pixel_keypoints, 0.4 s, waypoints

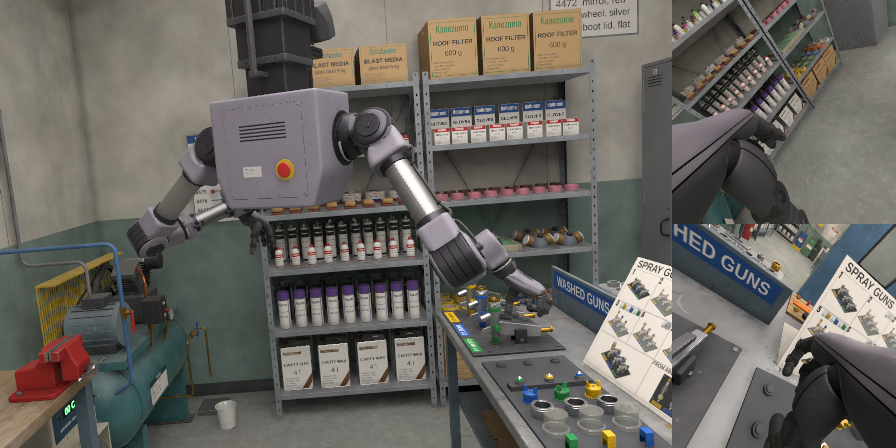R 499 245 1411, 5 99 13, 99 -3 -16, 29, tips 16 16 108, 24 77 110, 5 44 74, -11 40 66, -27 37 59. L -253 81 1862, 8 99 13, -43 15 -89, 96, tips 15 12 123, 26 -105 124, 5 -106 125, -16 -106 122, -40 -102 103. Base. Camera 583, -8 -99 -13

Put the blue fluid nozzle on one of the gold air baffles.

R731615404721686412740691399t500500500i500501500m500500500r500500500l500500500 L422482500416539500435529500 B500500500
